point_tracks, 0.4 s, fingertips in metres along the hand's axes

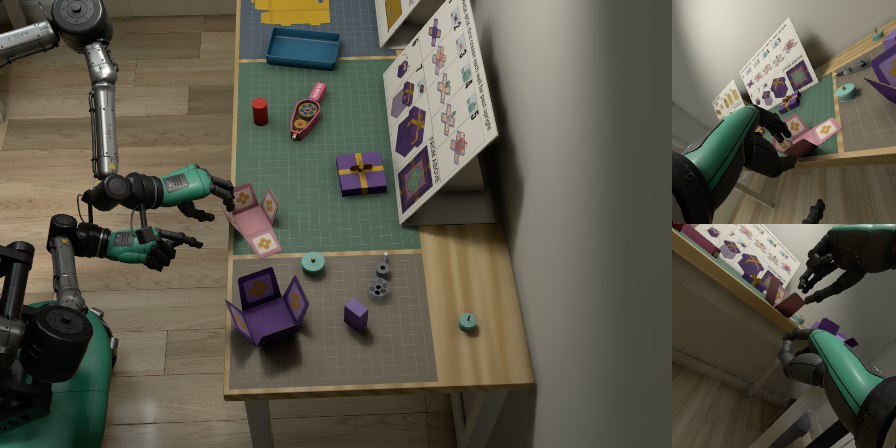R -325 71 1687, 57 49 66, 82 -31 -49, 0, tips 33 78 95, 29 110 122, 5 40 64, -10 38 59, -22 38 55. L -224 -27 1591, 38 38 84, -82 56 11, 26, tips 15 -27 125, 23 -68 125, 6 -68 125, -10 -40 66, -22 -39 60. Base. Camera 2154, 1 -58 -81
0: (129.3, 229.8, 1.608)
1: (169.6, 259.9, 1.692)
2: (176.8, 257.0, 1.682)
3 thumb: (0.033, 0.078, 0.095)
4 index: (0.029, 0.110, 0.122)
5 middle: (0.005, 0.040, 0.064)
6 ring: (-0.010, 0.038, 0.059)
7 little: (-0.022, 0.038, 0.055)
10: (183.3, 182.1, 1.490)
11: (207.2, 215.9, 1.594)
12: (226.7, 202.2, 1.589)
13 thumb: (0.015, -0.027, 0.125)
14 index: (0.023, -0.068, 0.125)
15 middle: (0.006, -0.068, 0.125)
16 ring: (-0.010, -0.040, 0.066)
17 little: (-0.022, -0.039, 0.060)
base: (0.000, 0.000, 0.000)

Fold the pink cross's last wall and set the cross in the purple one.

0: (129.3, 229.4, 1.608)
1: (169.7, 259.6, 1.692)
2: (176.9, 256.7, 1.682)
4 index: (0.029, 0.109, 0.122)
5 middle: (0.005, 0.040, 0.063)
10: (184.2, 182.8, 1.489)
11: (207.8, 216.3, 1.593)
12: (227.2, 202.5, 1.588)
16 ring: (-0.010, -0.040, 0.065)
17 little: (-0.021, -0.039, 0.059)
